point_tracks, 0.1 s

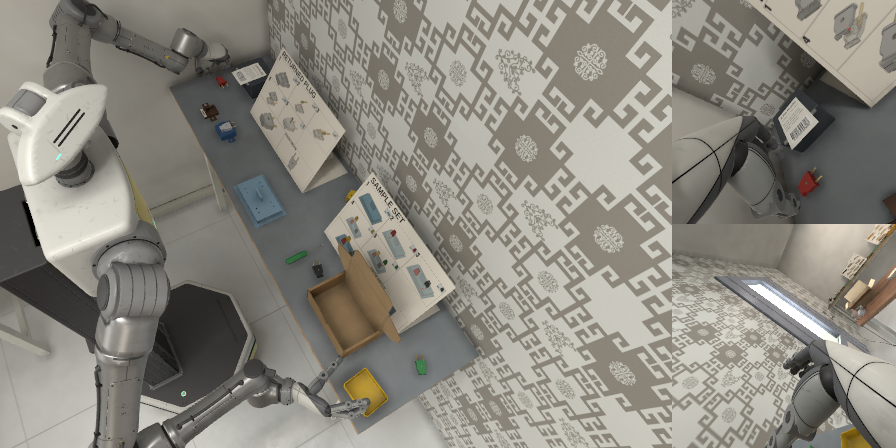R 37 389 1121, 85 -47 23, 52 72 -47, 104, tips 9 -10 133, 25 112 135, 7 113 135, -11 113 131. L -449 -589 1723, -24 23 94, -83 45 -32, 33, tips 13 -16 134, 17 -84 136, 7 -47 80, -11 -43 71. Base. Camera 1386, 8 -47 -88
0: (308.0, 406.8, 1.093)
1: (337.2, 358.3, 1.150)
2: (363.7, 402.3, 1.092)
3: (0.009, -0.010, 0.133)
4: (0.025, 0.112, 0.135)
5: (0.007, 0.113, 0.135)
6: (-0.011, 0.113, 0.131)
10: (216.9, 49.8, 1.610)
11: (210.8, 70.8, 1.715)
12: (223.5, 66.0, 1.731)
13: (0.013, -0.016, 0.134)
14: (0.017, -0.084, 0.136)
15: (0.007, -0.047, 0.080)
16: (-0.011, -0.043, 0.071)
base: (0.000, 0.000, 0.000)

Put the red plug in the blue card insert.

0: (308.1, 406.7, 1.093)
1: (337.2, 358.3, 1.150)
2: (363.7, 402.2, 1.092)
10: (216.1, 47.7, 1.623)
11: (211.5, 70.5, 1.727)
12: (222.6, 65.6, 1.744)
13: (0.013, -0.015, 0.134)
14: (0.017, -0.083, 0.136)
15: (0.007, -0.047, 0.081)
16: (-0.010, -0.043, 0.071)
